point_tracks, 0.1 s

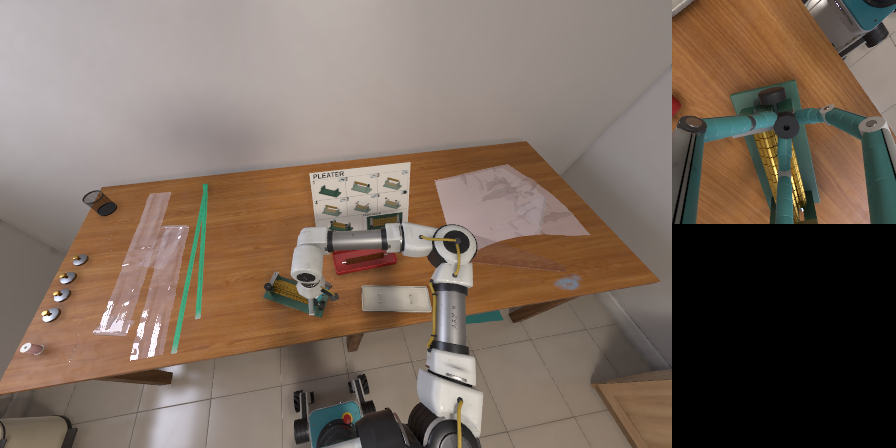R -75 270 871, -1 58 82, -88 39 -28, 19, tips 0 -14 198, 16 9 199, -13 8 199. Camera 1763, 0 -58 -82
0: (311.1, 288.1, 0.772)
1: (318.5, 298.0, 0.876)
2: (308.5, 303.2, 0.865)
3: (0.000, -0.014, 0.198)
4: (0.016, 0.009, 0.199)
5: (-0.013, 0.008, 0.199)

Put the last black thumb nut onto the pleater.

0: (311.0, 288.3, 0.773)
1: (316.5, 299.2, 0.874)
2: (310.4, 302.4, 0.868)
3: (0.000, -0.003, 0.194)
4: (-0.003, 0.000, 0.191)
5: (0.005, 0.000, 0.192)
